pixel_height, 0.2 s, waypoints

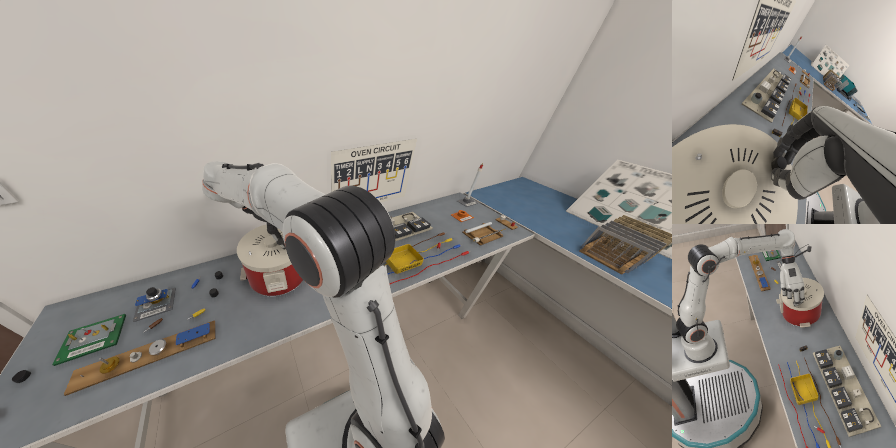R -150 506 553, 0 100 0, 94 0 33, 17, tips 21 47 176, 34 85 178, 8 85 178, -14 61 79, -31 60 72. Camera 682, 0 61 79, 100 0 0

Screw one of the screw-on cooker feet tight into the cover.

R289241177500503500499t500499500r500500499l501500500
